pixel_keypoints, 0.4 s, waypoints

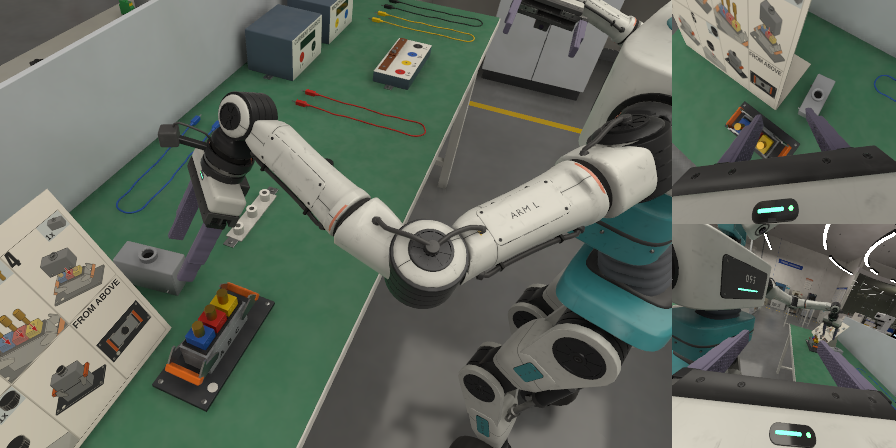R 419 -381 1020, -39 69 -60, -91 -40 14, 128. L -242 45 785, -49 72 49, -36 -68 64, 80. Base. Camera 753, 4 -70 -71

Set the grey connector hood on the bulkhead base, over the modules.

R710183500 L337452543322487558304549559 B500500500
